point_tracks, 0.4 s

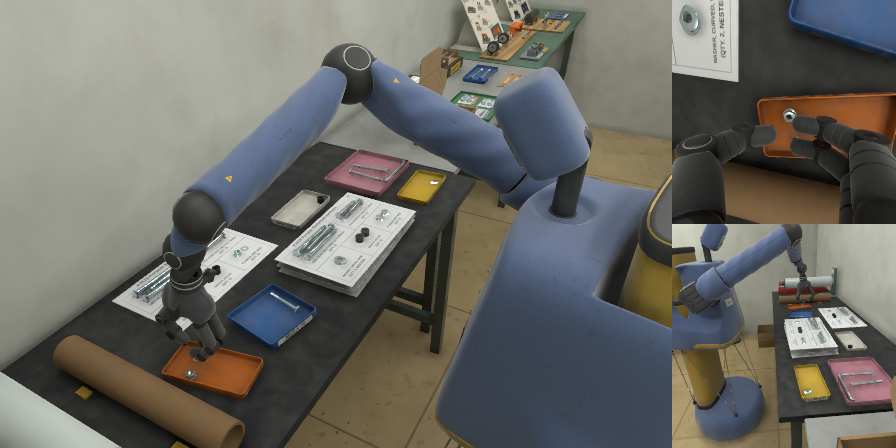R -302 255 1140, -11 80 60, 89 34 -30, 16, tips 0 -20 158, 15 19 160, -15 19 160. Base. Camera 881, -2 -83 -55
0: (187.7, 304.4, 1.069)
1: (183.8, 341.5, 1.145)
2: (197.9, 348.5, 1.135)
3: (0.000, -0.020, 0.158)
4: (0.015, 0.019, 0.160)
5: (-0.015, 0.019, 0.160)
base: (0.000, 0.000, 0.000)

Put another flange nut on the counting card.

0: (193.2, 314.5, 1.093)
1: (189.0, 350.1, 1.170)
2: (203.0, 357.2, 1.159)
